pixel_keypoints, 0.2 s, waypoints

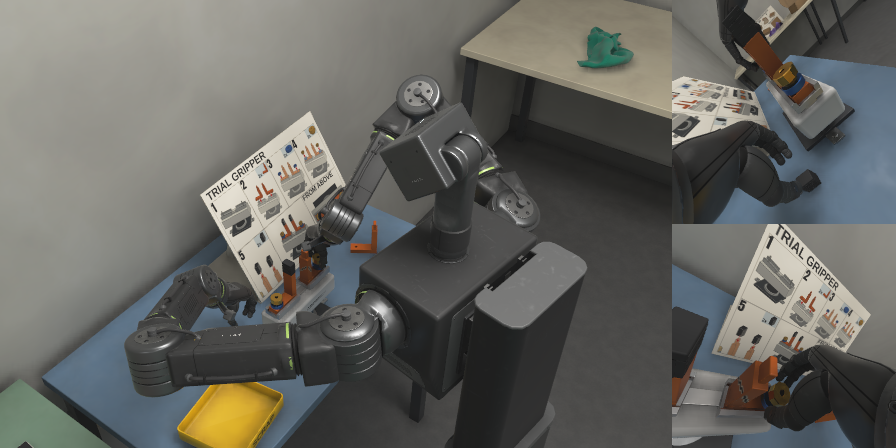R -40 77 1651, 1 77 64, -43 -57 70, 32, tips 13 17 105, 20 61 106, 5 61 106, -8 34 51, -18 34 45. L -209 208 1622, 1 76 65, -58 53 -61, 28, tips 12 -19 104, 20 -60 105, 6 -59 105, -8 -34 55, -18 -33 49. Base. Camera 2035, -1 -76 -65

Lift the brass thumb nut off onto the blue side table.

R480487498483559500480538499t499500500i500499500m500499500r500498502l500499503 L400581499399648501411631498t500500500i500500500m500500500r500500500l500500499 B500500500
